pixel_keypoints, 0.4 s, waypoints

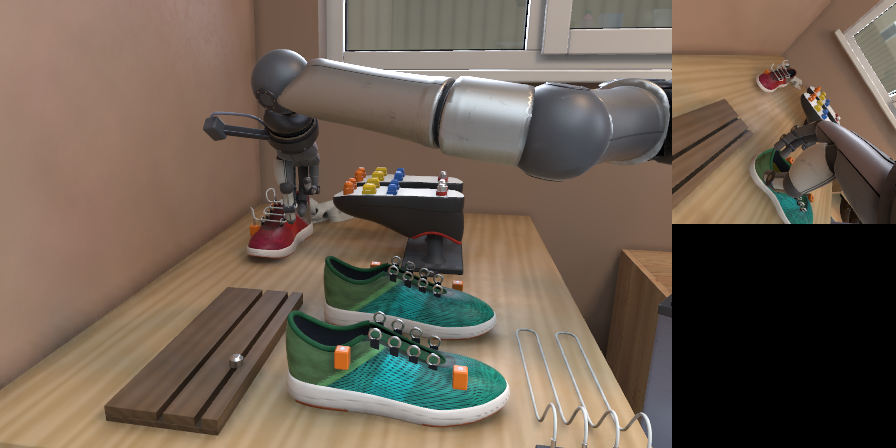R -58 -17 764, 0 96 28, 14 -27 95, 27, tips 12 19 104, 20 59 105, 6 59 105, -8 34 55. Base. Camera 382, 0 -96 -27

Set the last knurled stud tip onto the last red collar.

R393503400398654397398628409t500500500i500500500m500500500r500500500 B500500500
